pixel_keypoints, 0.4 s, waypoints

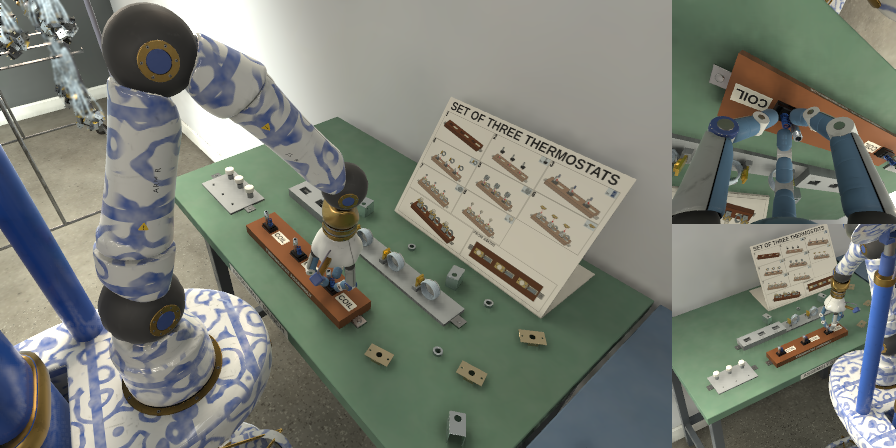R -5 109 879, -7 67 74, -61 -62 50, 17, tips 0 -16 146, 14 8 147, -14 9 147. Base. Camera 1559, -2 -76 -65

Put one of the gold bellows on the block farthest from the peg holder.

R505506477507582474494554485t500492500i507504500m493504500
